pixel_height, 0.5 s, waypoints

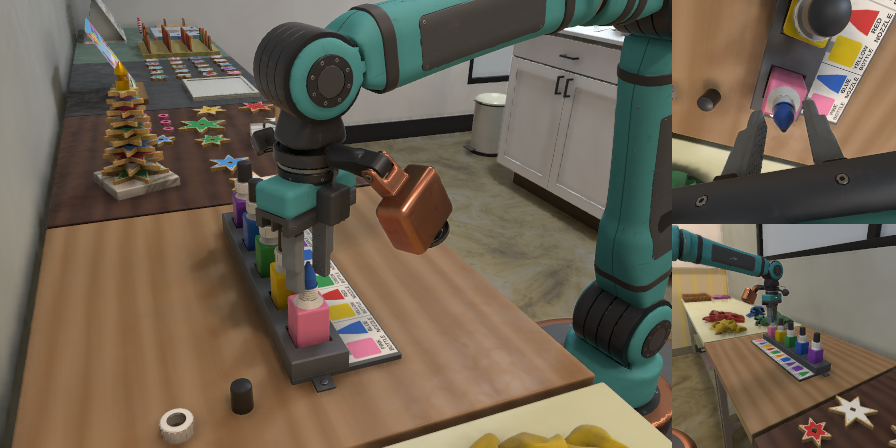R -26 336 555, 0 100 1, 62 0 78, 34. Base. Camera 454, 1 44 90, 100 -2 0

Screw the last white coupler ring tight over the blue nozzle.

R293247156500479500500
